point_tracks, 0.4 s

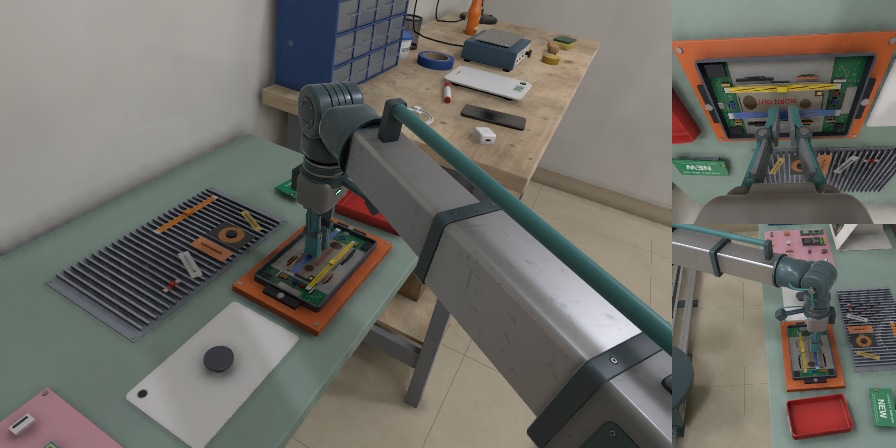R -31 31 746, -11 80 59, -51 46 -73, 11. Camera 509, 10 -80 -58
0: (322.6, 178.6, 0.675)
1: (321.0, 237.7, 0.757)
2: (310.8, 247.1, 0.735)

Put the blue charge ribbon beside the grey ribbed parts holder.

0: (262.5, 155.8, 0.698)
1: (266.5, 216.3, 0.778)
2: (256.7, 223.5, 0.759)
